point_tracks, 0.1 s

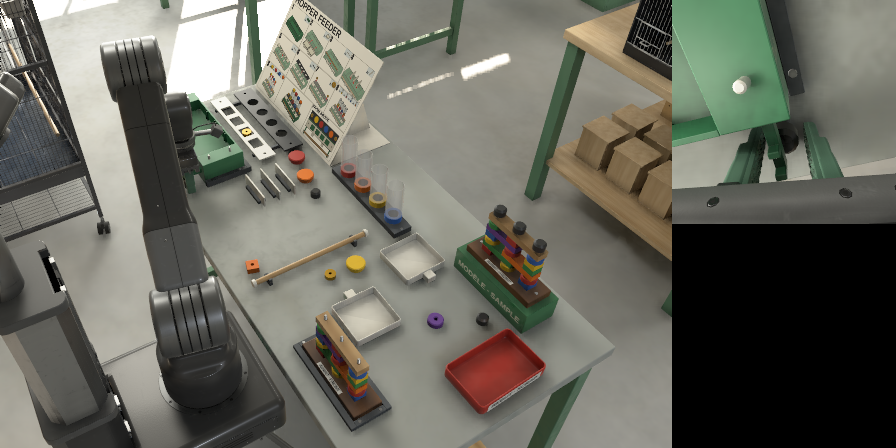R -367 -103 1681, -1 70 71, 39 66 -65, 35. Base. Camera 1143, 1 -70 -71
0: (180.8, 144.0, 1.596)
1: (185.3, 175.1, 1.699)
2: (190.8, 188.8, 1.664)
base: (0.000, 0.000, 0.000)

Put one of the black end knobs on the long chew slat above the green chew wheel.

0: (181.0, 144.0, 1.597)
1: (187.0, 179.0, 1.689)
2: (189.3, 184.8, 1.674)
